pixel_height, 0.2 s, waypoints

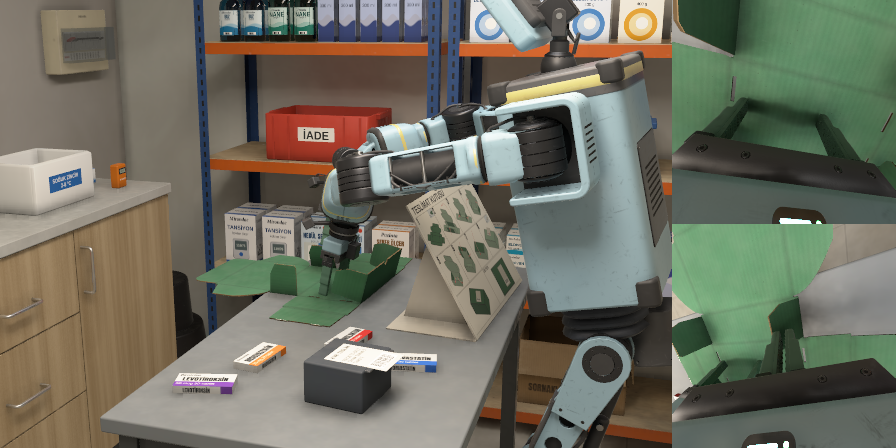R -29 565 2110, -27 95 -15, 34 24 91, 6. L -13 624 1946, -19 98 8, 39 0 92, 96. Base. Camera 641, 0 24 97, 100 1 0

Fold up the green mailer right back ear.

R322232094513503499540 L332289001500500499500 B500500500
